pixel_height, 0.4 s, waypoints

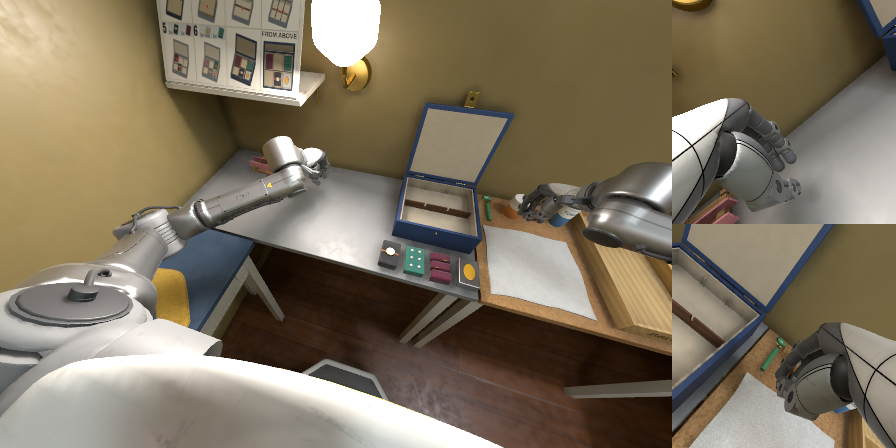R 516 461 385, 0 100 0, 20 0 98, 0, tips 21 63 125, 25 79 135, 7 62 135, -12 52 128. L -55 503 608, 10 98 19, -42 22 -88, 17, tips 16 -34 134, 25 -67 135, 7 -67 135, -11 -43 71. Base. Camera 605, 0 78 63, 100 0 0

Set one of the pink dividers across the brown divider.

R528218144t500500500m500500500r500500500 L280169091505502499500t500500500i501500500m500500500r500500500 B500500500
